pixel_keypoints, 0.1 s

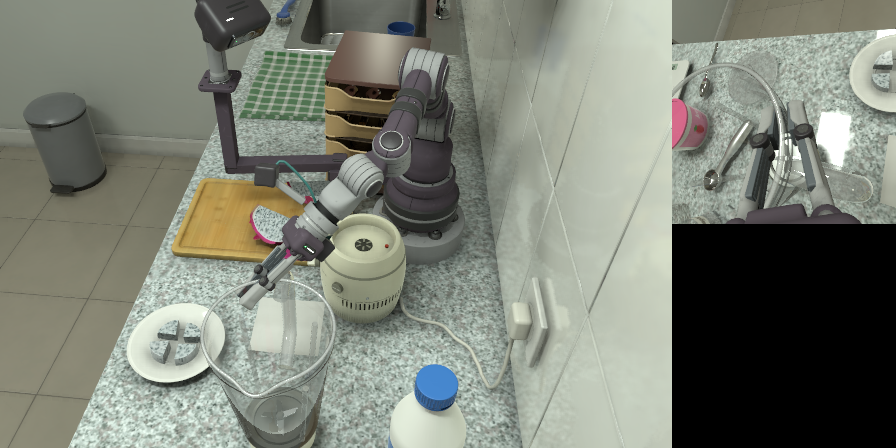R -101 80 714, -69 72 11, -33 -44 83, 7. Camera 773, 0 -74 -67

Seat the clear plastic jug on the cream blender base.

R487459480418576483414563475
